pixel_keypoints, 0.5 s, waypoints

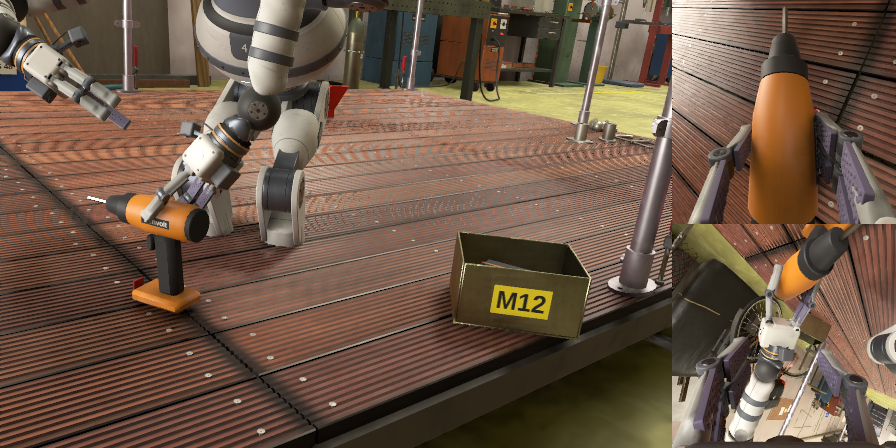R -361 -180 1056, 82 57 -7, -2 15 99, 72. L -276 -15 1054, -68 72 16, 35 13 93, 60. Camera 502, 9 -95 -31

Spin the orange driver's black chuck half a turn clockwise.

R220272500268319500286346500 L378410502351498517309483485
